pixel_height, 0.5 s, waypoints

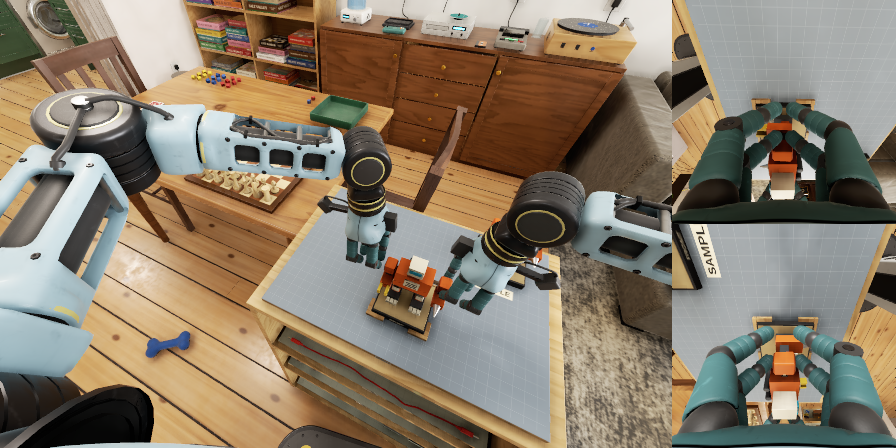R 214 450 240, -12 99 7, -43 1 -90, 19, tips 18 -18 131, 19 17 131, -19 19 131, -19 -19 131. L 66 450 312, 13 99 -5, 44 -1 90, 3, tips 18 10 131, 19 -10 131, -19 -9 131, -19 9 131. Base. Camera 574, 0 75 66, 100 0 0

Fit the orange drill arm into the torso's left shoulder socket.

R451287125500500500501t500500500i500501500m500488496r500512496 L369255125500501499499t500500500i500500500m500499500r500500500 B500500500
